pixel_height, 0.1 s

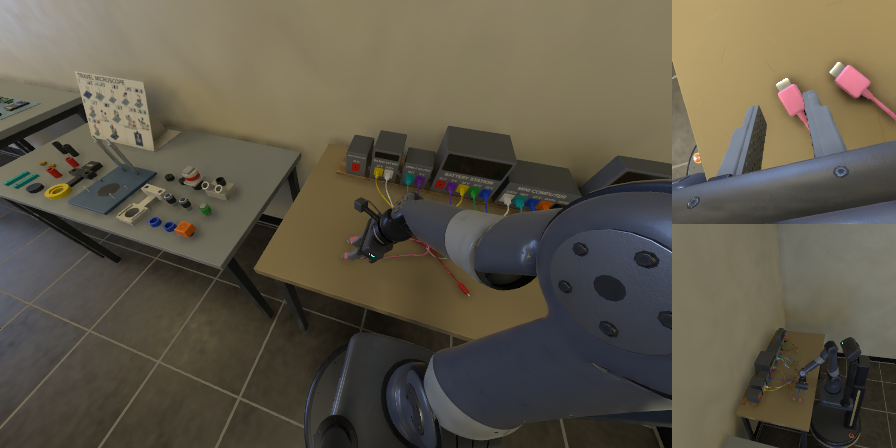R 51 533 322, -46 87 17, 34 0 94, 34. Base. Camera 593, 0 79 61, 100 0 0

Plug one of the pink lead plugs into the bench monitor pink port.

R354249059500499500500 B500500500
